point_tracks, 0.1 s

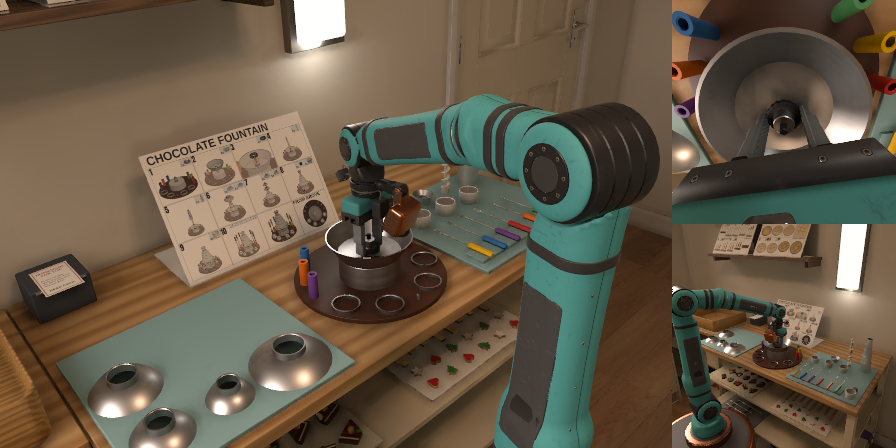R 70 42 1280, 6 88 47, 67 -38 63, 44. Camera 729, -5 -88 -47
0: (366.1, 191.5, 1.224)
1: (358.4, 249.3, 1.259)
2: (377.7, 237.2, 1.300)

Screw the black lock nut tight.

0: (365.9, 191.5, 1.224)
1: (355.9, 250.9, 1.255)
2: (379.7, 235.8, 1.305)
